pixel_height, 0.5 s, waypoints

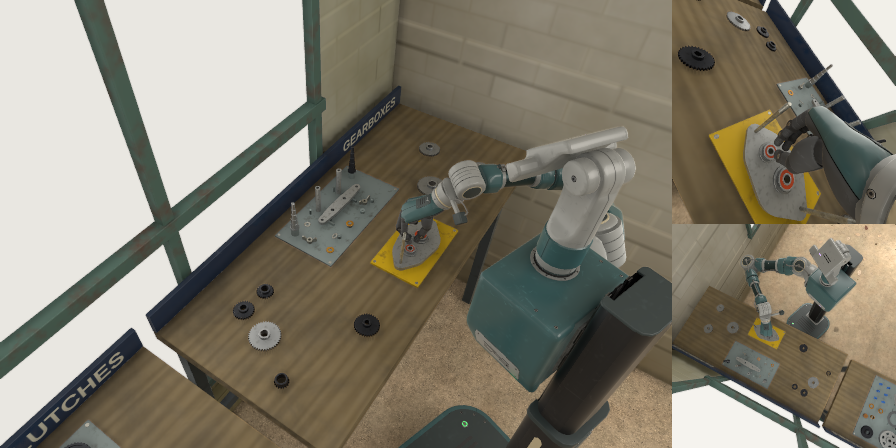R 201 1019 904, 0 100 0, -100 0 8, 3, tips 15 38 124, 23 56 126, 6 56 125, -9 40 65, -21 39 60. Base. Camera 1091, 0 73 68, 100 0 0

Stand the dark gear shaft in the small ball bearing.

R416212166500500500499t500500501i500500500m500500500r500500499l500500499 B500500500
